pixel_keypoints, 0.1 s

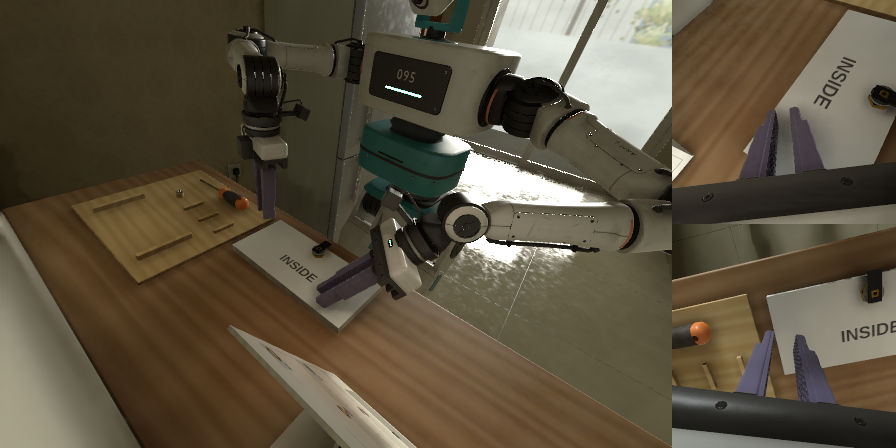R -150 -33 649, -9 82 57, 50 53 -69, 25. L -18 123 532, -78 52 36, 0 -57 82, 16. Base. Camera 438, 11 -82 -57

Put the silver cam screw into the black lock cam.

R403386533406456531409470529 L544559508490595508489620509 B500500500
